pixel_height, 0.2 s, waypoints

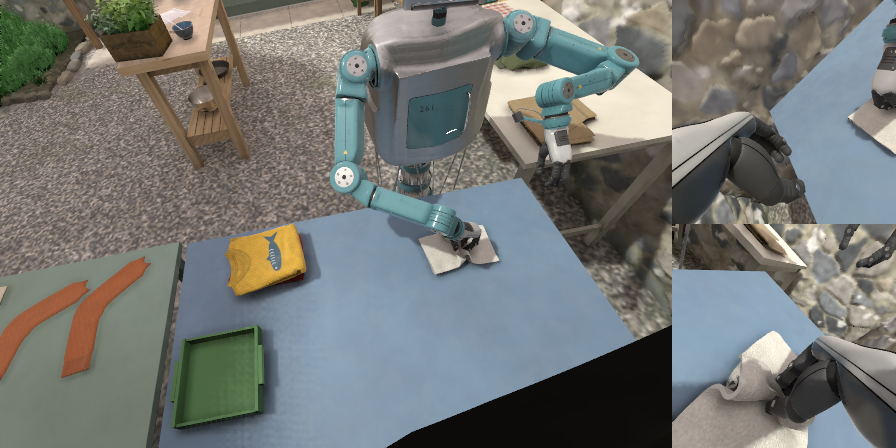R 290 917 570, 0 100 0, 97 0 22, 7, tips 14 27 125, 21 49 125, 2 49 126. L 511 740 671, 1 100 -5, -16 5 99, 36, tips 15 -21 124, 21 -72 125, 4 -73 125. Base. Camera 938, -10 80 60, 99 12 0

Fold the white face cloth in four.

R460244024500500501493t504531490i499483492m503490494 L544176198499500500501t500500500i500500500m500499500 B500501500
